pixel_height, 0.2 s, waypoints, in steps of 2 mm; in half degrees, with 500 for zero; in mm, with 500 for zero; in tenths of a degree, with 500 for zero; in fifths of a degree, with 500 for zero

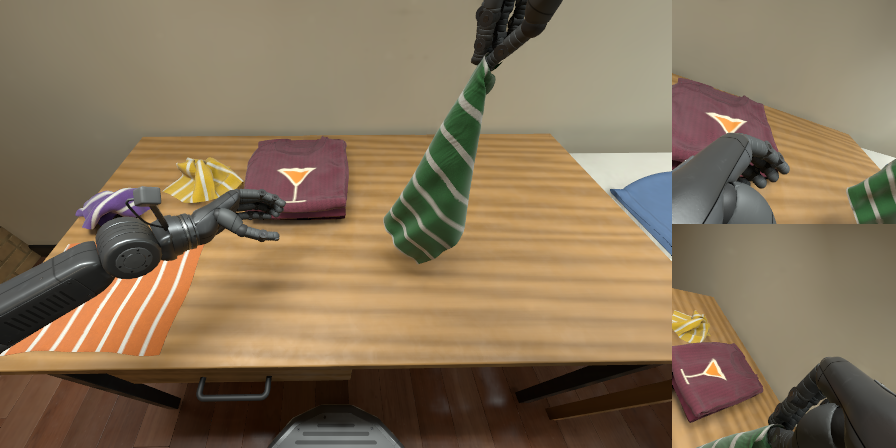R 182 120 375, -14 97 22, -54 -26 80, 0, tips 14 36 124, 21 48 125, 5 48 125, -13 47 122, -28 49 110. L -114 382 337, 93 37 0, 0 0 -100, 59, tips 15 -10 125, 21 -84 126, 4 -84 125, -13 -84 122, -28 -87 109. Base. Head 0 46. Camera 1373, 0 76 65, 100 0 0

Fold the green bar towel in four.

R482054627498482498500t503526490i499486494m500494497r500500500l500500500 L274218495500500500501t500500500i500500500m500500500r500500500l500500500 B500500500
